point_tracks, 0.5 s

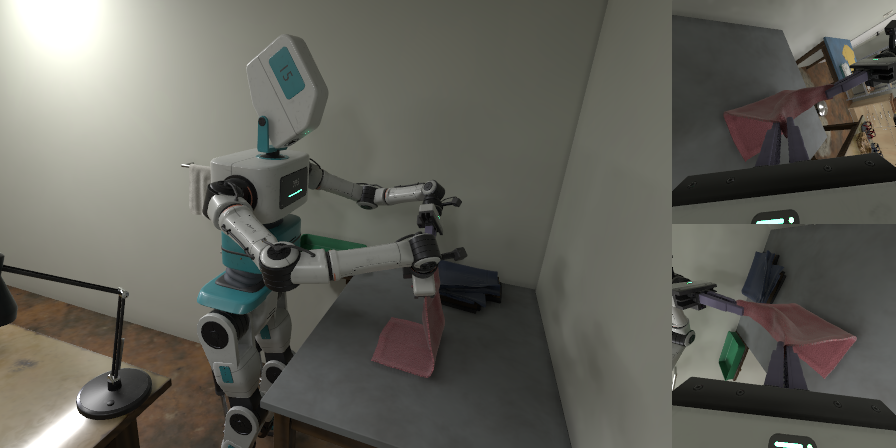R 224 167 1089, 15 43 89, 1 90 -43, 3. L 290 109 1273, -17 86 -48, -44 -50 -74, 12. Base. Camera 751, 6 -94 -32
0: (420.4, 271.0, 0.982)
1: (418.3, 281.3, 1.094)
2: (419.1, 289.7, 1.084)
10: (430.1, 224.8, 1.330)
11: (426.3, 255.7, 1.261)
12: (429.1, 260.2, 1.284)
base: (0.000, 0.000, 0.000)

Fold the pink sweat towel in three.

0: (408.3, 278.3, 0.999)
1: (406.2, 287.9, 1.111)
2: (406.6, 295.0, 1.103)
10: (421.1, 230.6, 1.346)
11: (415.9, 261.6, 1.280)
12: (418.0, 265.2, 1.299)
